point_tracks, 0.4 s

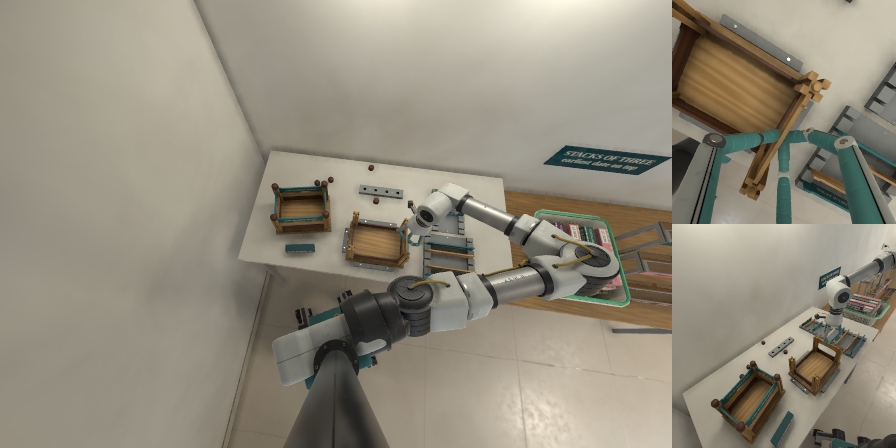R 297 61 1051, -1 37 93, 99 14 -4, 1, tips 0 -11 199, 4 3 198, -5 3 198. Base. Camera 1133, -1 -38 -92
0: (415.7, 227.5, 0.940)
1: (404.1, 237.3, 1.052)
2: (409.3, 238.0, 1.051)
3: (0.000, -0.011, 0.199)
4: (0.004, 0.003, 0.198)
5: (-0.005, 0.003, 0.198)
base: (0.000, 0.000, 0.000)

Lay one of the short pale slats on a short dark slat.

0: (412.4, 231.6, 0.981)
1: (400.5, 240.4, 1.093)
2: (407.7, 241.5, 1.092)
3: (0.000, 0.008, 0.192)
4: (-0.005, -0.012, 0.192)
5: (0.006, -0.012, 0.191)
